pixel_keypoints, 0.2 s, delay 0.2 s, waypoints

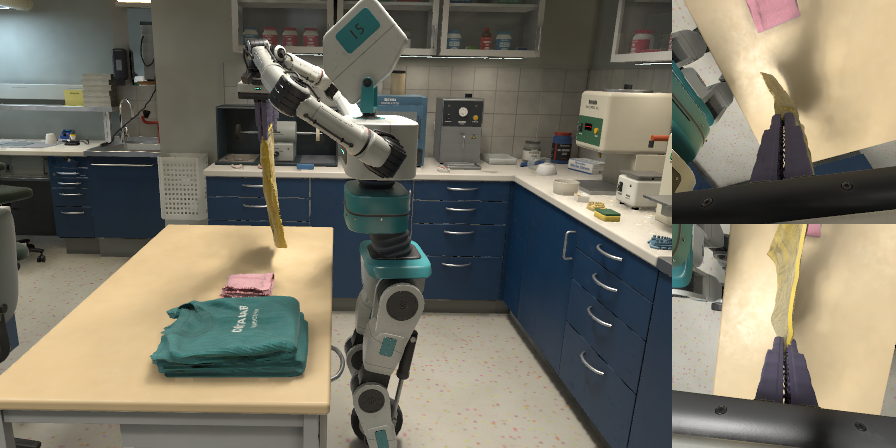R -225 -344 1978, -4 100 5, -100 -4 -1, 3. L -226 -276 1725, 0 89 46, -98 -8 16, 3. Base. Camera 1442, 2 -96 -26

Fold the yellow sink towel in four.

R443312499445362500441362500 L430318497432375497436375497 B500500500
